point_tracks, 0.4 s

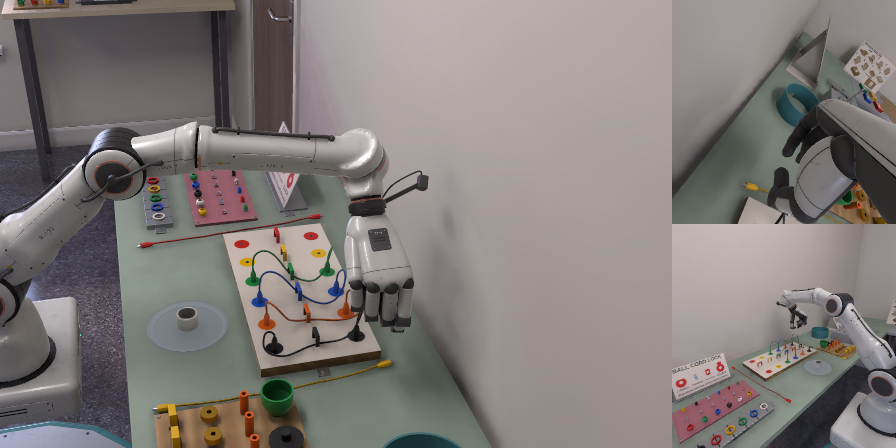R 93 170 1388, -1 84 54, 24 53 -82, 9, tips 25 45 154, 25 88 157, 9 61 105, -14 57 94, -30 55 85. Base. Camera 1002, 4 -85 -53
0: (390.4, 263.9, 1.323)
1: (385.1, 313.8, 1.400)
2: (389.8, 323.9, 1.377)
3: (0.025, 0.045, 0.154)
4: (0.025, 0.088, 0.157)
5: (0.009, 0.061, 0.105)
6: (-0.014, 0.057, 0.094)
7: (-0.030, 0.055, 0.085)
base: (0.000, 0.000, 0.000)

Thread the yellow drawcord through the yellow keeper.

0: (387.4, 295.5, 1.356)
1: (390.9, 343.4, 1.431)
2: (390.2, 353.8, 1.407)
5: (0.009, 0.061, 0.106)
